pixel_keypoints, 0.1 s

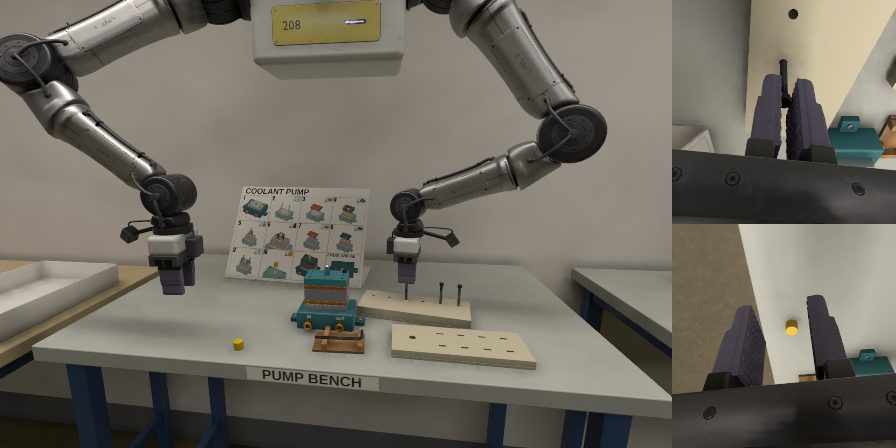R -302 115 679, 1 98 21, 4 -21 98, 34. L 169 126 840, 1 98 21, -31 20 -93, 9. Base. Camera 1240, -1 -98 -21

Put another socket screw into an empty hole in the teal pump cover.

L571496497569571502570567492 B500500500
